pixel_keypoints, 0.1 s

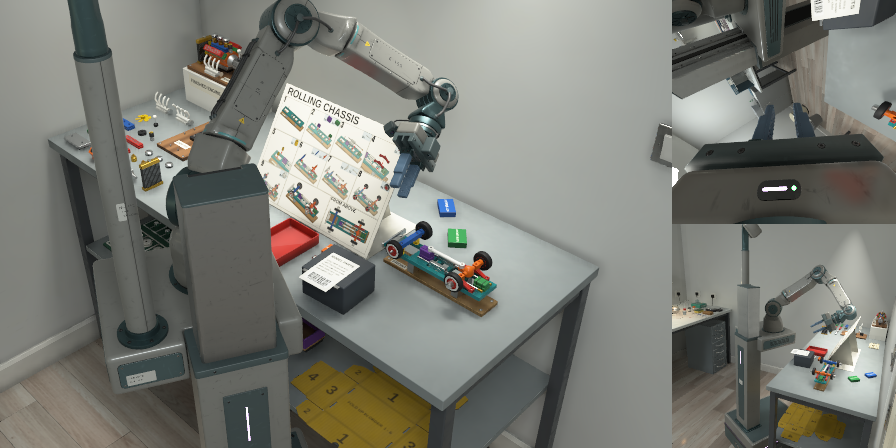R 128 -74 1603, -38 86 -36, 47 51 72, 27. Base. Camera 1134, 0 -82 -57

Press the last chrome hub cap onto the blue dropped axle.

R569373504553436496556455499 B500500500
